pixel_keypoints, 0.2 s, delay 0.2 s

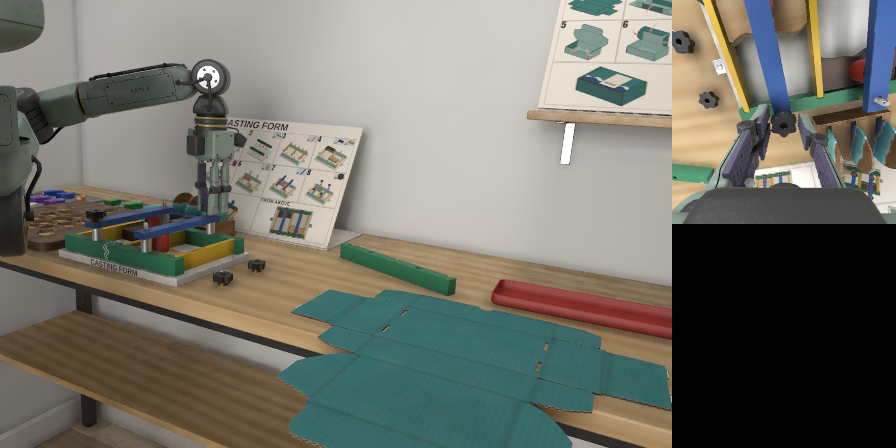R -254 -42 1116, -6 97 22, -77 -18 61, 36. Base. Camera 1173, 6 -97 -22

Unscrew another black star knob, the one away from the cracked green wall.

R375378500379467515370467484 B500500500
